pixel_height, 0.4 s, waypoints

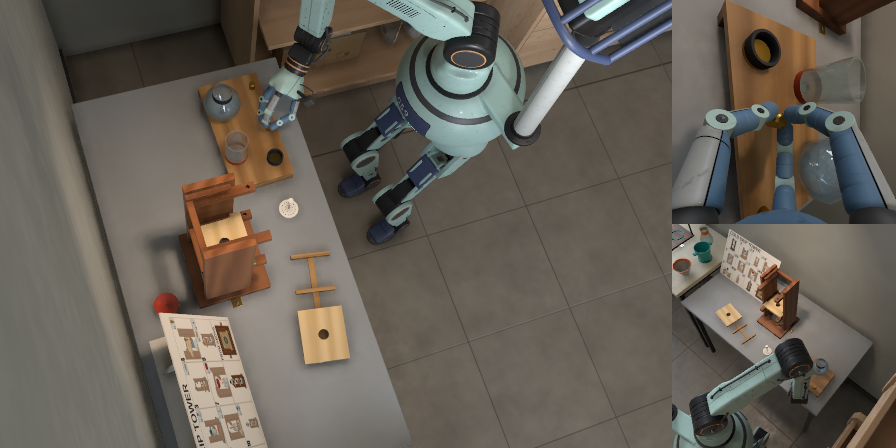R 89 1859 896, -38 65 -66, -91 -37 17, 11, tips 0 -15 146, 8 4 143, -13 9 147. Base. Camera 1945, 13 94 32, 99 -14 0

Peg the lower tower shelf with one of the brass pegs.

R256125161507505486489t500505497i499500499m505492496 B500500500
